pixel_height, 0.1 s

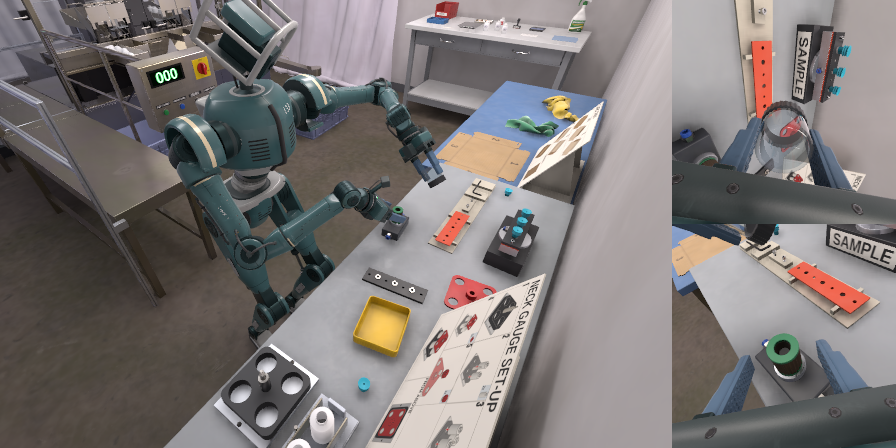R 180 676 838, 73 59 36, 44 0 -90, 70. L 298 582 910, 50 65 -57, 40 -76 -51, 51. Base. Camera 754, 0 65 76, 100 0 0

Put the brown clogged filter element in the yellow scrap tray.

R395211074500500500480 L431173172500500500490 B500500500
